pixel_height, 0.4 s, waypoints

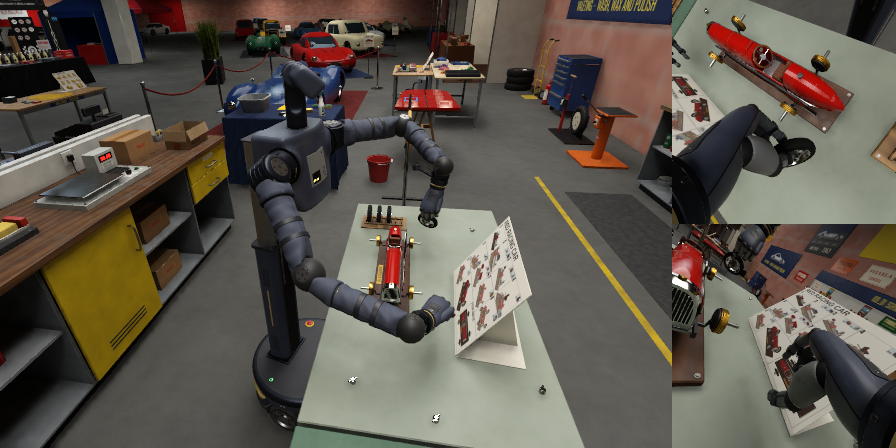R 284 803 839, 34 85 40, 57 -53 63, 35, tips 15 13 124, 14 81 126, 6 43 74, -10 40 66, -22 39 59. L 347 729 1331, 13 91 40, 52 -41 75, 0, tips 15 -36 124, 16 -54 125, 7 -45 63, -10 -43 56, -22 -42 51. Base. Camera 892, -1 49 87, 100 3 0

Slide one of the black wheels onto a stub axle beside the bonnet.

R436316089t500500500i500500500m500500500r500500499l501500499 L436227155496448493501t501487496i502513495m500500500r500500500l500500500 B500500500
